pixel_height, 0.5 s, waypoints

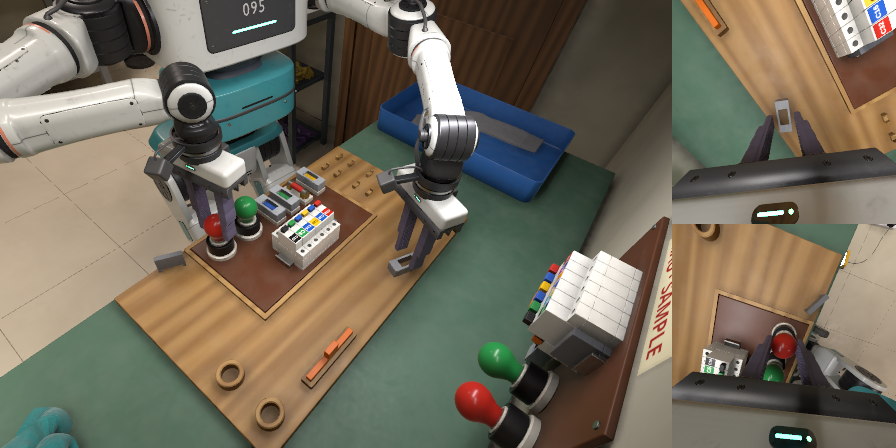R -173 521 457, 0 100 0, -88 0 48, 43. L 181 553 442, 0 100 0, -44 0 90, 38. Base. Camera 613, 6 74 67, 100 -8 0

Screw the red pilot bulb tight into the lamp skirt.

R216225093500538500510 L408252060 B500500500
